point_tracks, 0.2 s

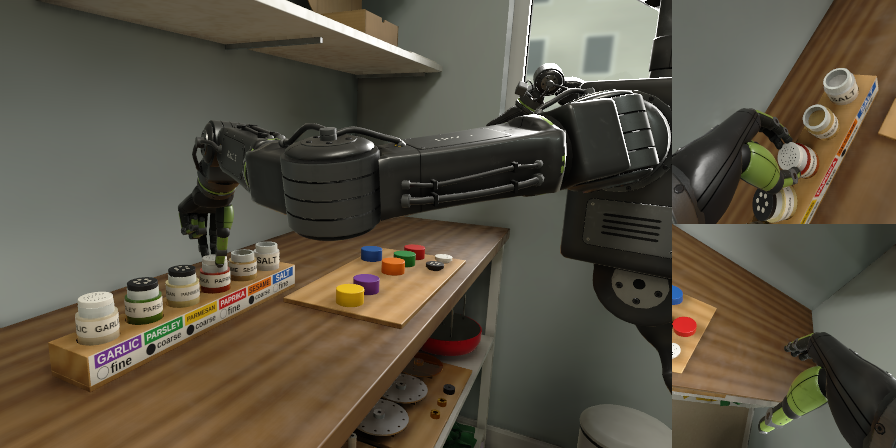R 425 -172 1236, -1 98 21, -70 -16 69, 96, tips 15 -12 123, 21 106 124, 4 106 125, -13 107 122, -28 104 102. L -212 53 818, -6 98 20, 52 20 -83, 34, tips 17 -20 124, 24 -69 125, 7 -69 125, -10 -43 56, -22 -42 51. Base. Camera 333, 2 -98 -21
0: (500.7, 110.6, 1.211)
1: (518.3, 159.0, 1.196)
2: (476.7, 156.3, 1.276)
3: (0.015, -0.012, 0.123)
4: (0.021, 0.106, 0.124)
5: (0.004, 0.106, 0.125)
6: (-0.013, 0.107, 0.122)
7: (-0.028, 0.104, 0.102)
10: (213.8, 185.1, 0.795)
11: (217.9, 257.8, 0.796)
12: (208.2, 249.9, 0.841)
13: (0.017, -0.020, 0.124)
14: (0.024, -0.069, 0.125)
15: (0.007, -0.069, 0.125)
16: (-0.010, -0.043, 0.056)
17: (-0.022, -0.042, 0.051)
base: (0.000, 0.000, 0.000)

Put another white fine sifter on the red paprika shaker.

0: (500.6, 110.7, 1.211)
1: (518.2, 159.0, 1.196)
2: (476.5, 156.3, 1.276)
10: (213.6, 185.2, 0.794)
11: (217.6, 257.8, 0.796)
12: (208.2, 250.1, 0.840)
13: (0.016, -0.019, 0.124)
14: (0.024, -0.070, 0.125)
15: (0.007, -0.070, 0.125)
17: (-0.021, -0.042, 0.051)
